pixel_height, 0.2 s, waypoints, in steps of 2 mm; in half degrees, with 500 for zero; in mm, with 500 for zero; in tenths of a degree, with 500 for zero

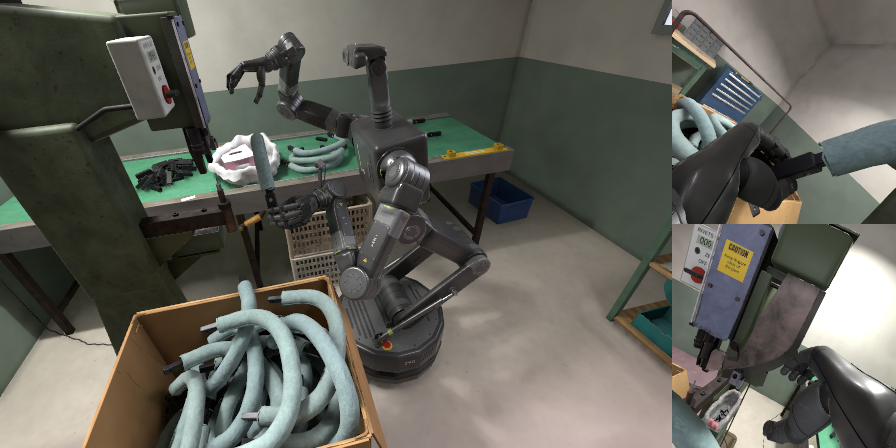R -312 228 1089, -38 84 -37, -84 -48 -23, 64, tips 15 7 125, 21 86 125, 4 86 125, -13 87 122, -27 85 110. L -214 474 762, -97 4 -23, -21 23 95, 15, tips 14 -29 124, 22 -57 125, 5 -61 125, -12 -65 121, -28 -56 110. Base. Camera 1494, -4 57 82, 100 7 0

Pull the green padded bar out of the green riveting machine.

R249095632498502496499t500500500i499500500m500500500r500500500l499503499 L271211509505499501485t512455475i498521490m500516492r500508498l500499500 B500500500
